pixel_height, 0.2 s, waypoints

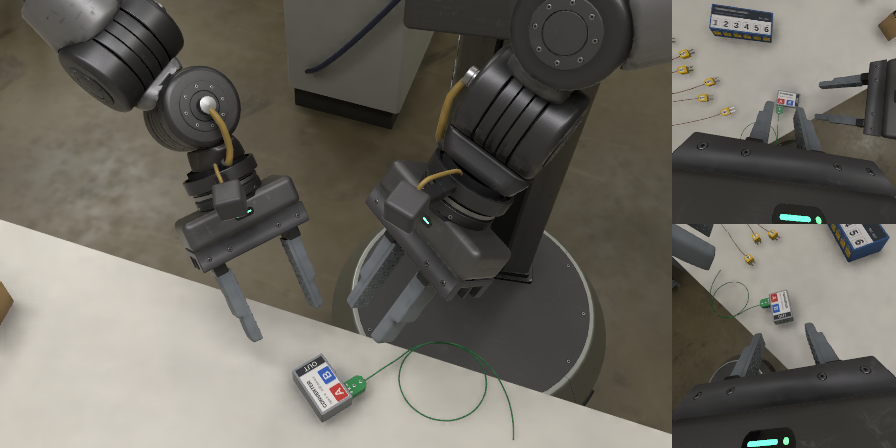R -50 639 367, 38 72 -58, -84 1 -54, 57. L 35 559 321, -47 83 -31, -51 3 86, 29. Camera 695, 0 80 59, 100 0 0

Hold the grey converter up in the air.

R284314055498499500500 L372314134502496503500
